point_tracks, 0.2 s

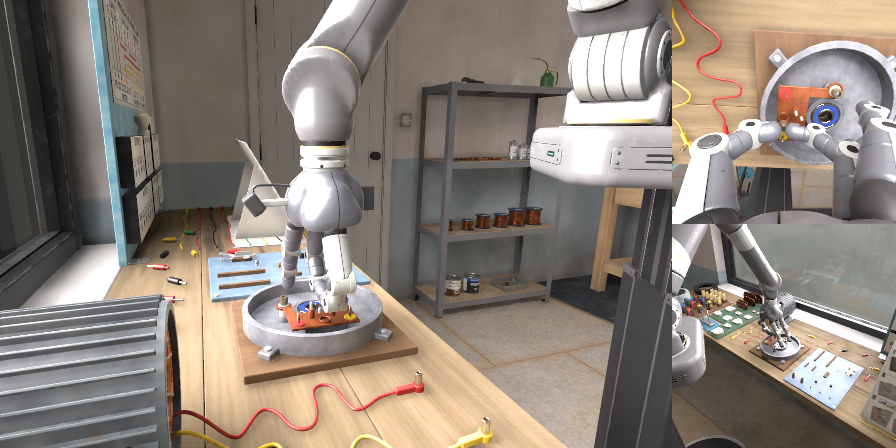R -13 102 550, 0 98 22, -31 -20 93, 4, tips 0 -15 159, 30 101 173, 0 12 160, -30 101 174. Base. Camera 286, 0 -98 -22
0: (324.2, 211.3, 0.524)
1: (327.7, 303.2, 0.539)
2: (322.5, 296.4, 0.561)
3: (0.000, -0.015, 0.159)
4: (0.030, 0.101, 0.173)
5: (0.000, 0.012, 0.160)
6: (-0.030, 0.101, 0.174)
base: (0.000, 0.000, 0.000)

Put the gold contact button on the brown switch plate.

0: (323.3, 215.9, 0.529)
1: (326.2, 307.0, 0.543)
2: (322.0, 301.6, 0.561)
3: (0.000, -0.012, 0.156)
4: (0.030, 0.102, 0.173)
5: (0.000, 0.006, 0.158)
6: (-0.030, 0.101, 0.173)
